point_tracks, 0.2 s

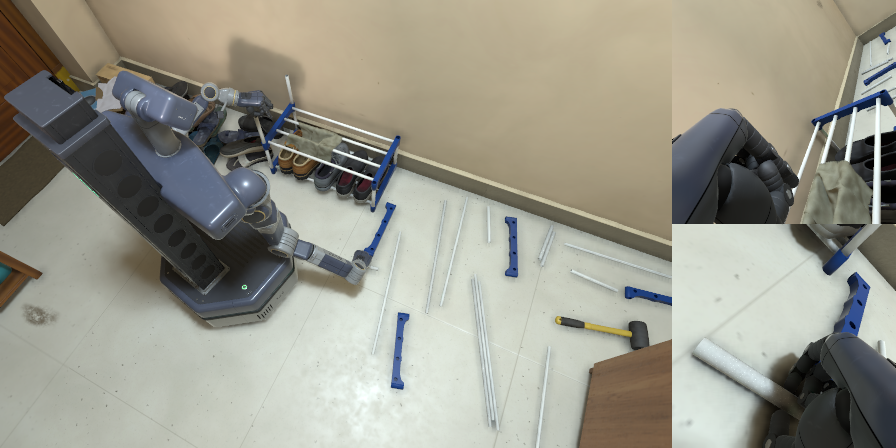R 97 182 1708, 5 47 88, 26 -86 44, 9, tips 18 30 106, 18 63 107, 6 44 74, -10 40 66, -21 39 60. L -266 -432 1562, 53 39 75, -85 27 46, 0, tips 21 -44 80, 17 -48 125, 7 -43 74, -10 -40 66, -22 -38 60. Base. Camera 1586, -5 -48 -88
0: (357.1, 253.6, 1.602)
1: (356.4, 267.6, 1.701)
2: (358.0, 261.7, 1.714)
3: (0.018, 0.030, 0.106)
4: (0.018, 0.063, 0.107)
5: (0.006, 0.044, 0.074)
6: (-0.010, 0.040, 0.066)
7: (-0.021, 0.039, 0.060)
10: (247.6, 95.9, 1.472)
11: (266.6, 115.9, 1.567)
12: (270.5, 114.0, 1.558)
13: (0.021, -0.044, 0.080)
14: (0.017, -0.048, 0.125)
15: (0.007, -0.043, 0.074)
16: (-0.010, -0.040, 0.066)
17: (-0.022, -0.038, 0.060)
base: (0.000, 0.000, 0.000)

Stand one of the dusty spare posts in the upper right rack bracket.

0: (356.8, 254.1, 1.604)
1: (356.0, 268.2, 1.703)
2: (357.7, 262.0, 1.717)
3: (0.018, 0.026, 0.107)
4: (0.019, 0.059, 0.108)
6: (-0.010, 0.040, 0.067)
7: (-0.021, 0.039, 0.059)
10: (247.6, 95.8, 1.472)
11: (266.6, 115.9, 1.567)
12: (270.5, 114.0, 1.558)
13: (0.022, -0.044, 0.080)
14: (0.018, -0.047, 0.124)
17: (-0.023, -0.039, 0.061)
